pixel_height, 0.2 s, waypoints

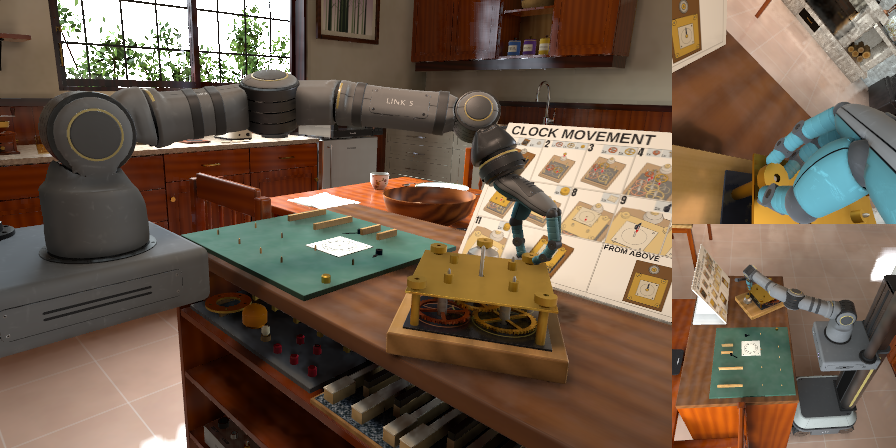R 287 223 682, 1 100 0, 63 0 -78, 15, tips 11 26 104, 19 53 105, 2 54 105. Base. Camera 323, 0 26 97, 100 -1 0

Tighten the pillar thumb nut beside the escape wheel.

R530252101500510501485t505531485i498486494m501483491 B500500500
